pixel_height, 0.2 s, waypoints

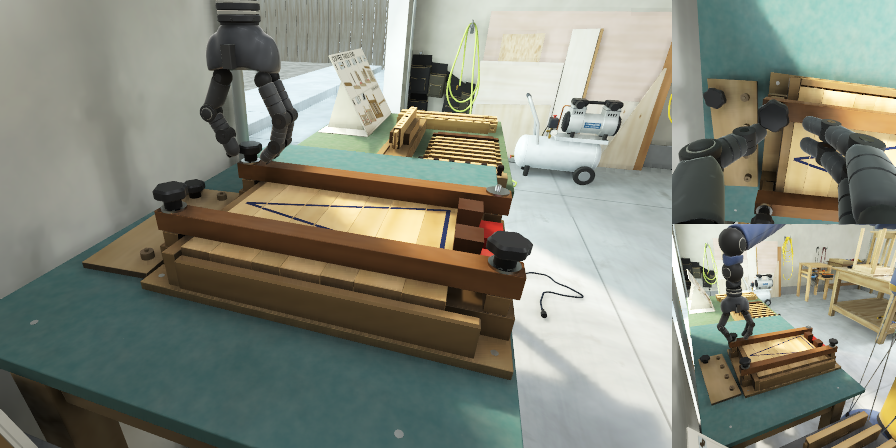R -136 183 619, 0 100 0, 97 0 -26, 45, tips 0 -34 177, 15 33 178, -15 33 178. Base. Camera 310, 0 46 89, 100 -1 0

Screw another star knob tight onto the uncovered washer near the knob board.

R248141126500489500505t500495501i500500500m500501500 B500500500
